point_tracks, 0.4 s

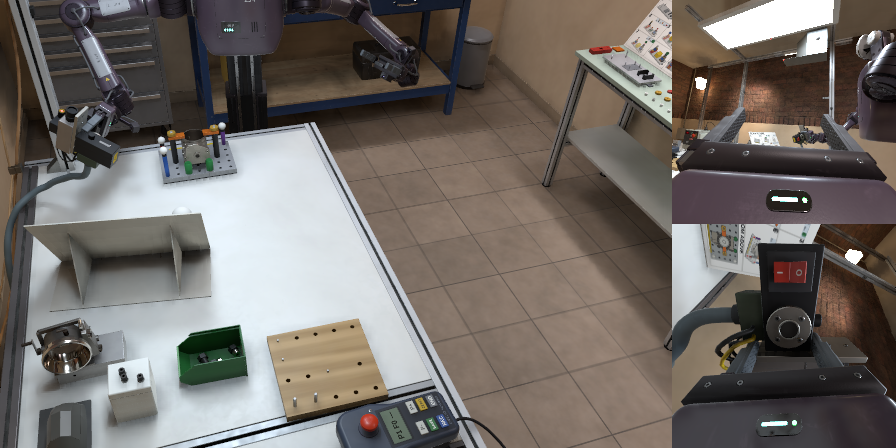R -731 -247 1820, -26 63 -73, 48 -57 -67, 72. L 135 -554 2125, -60 -9 -79, -65 -51 56, 110. Base. Camera 1282, 3 -76 -65
0: (104.4, 116.7, 1.907)
1: (79.1, 148.1, 1.850)
2: (85.7, 127.0, 1.789)
10: (393.9, 69.2, 2.220)
11: (362.0, 52.2, 2.161)
12: (388.5, 66.2, 2.089)
base: (0.000, 0.000, 0.000)

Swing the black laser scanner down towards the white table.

0: (104.5, 116.2, 1.906)
1: (71.0, 137.8, 1.832)
2: (94.1, 136.0, 1.803)
10: (393.9, 69.1, 2.220)
11: (362.1, 52.1, 2.162)
12: (388.6, 66.1, 2.089)
